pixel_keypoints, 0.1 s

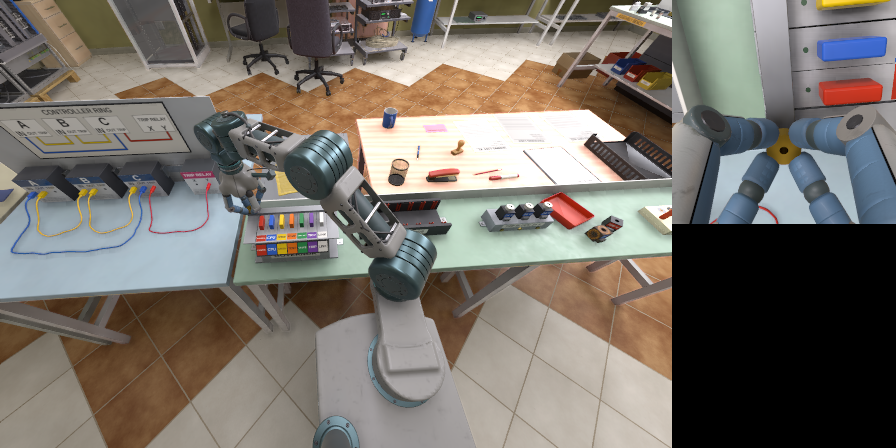R -273 -54 753, 0 59 81, -72 56 -41, 19, tips 0 -19 156, 19 0 156, 0 19 156, -19 0 156. Base. Camera 738, 0 -59 -81

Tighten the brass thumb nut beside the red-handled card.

R401431499418471491410474507t500515492i477500486m500475486r524500486 B500500500
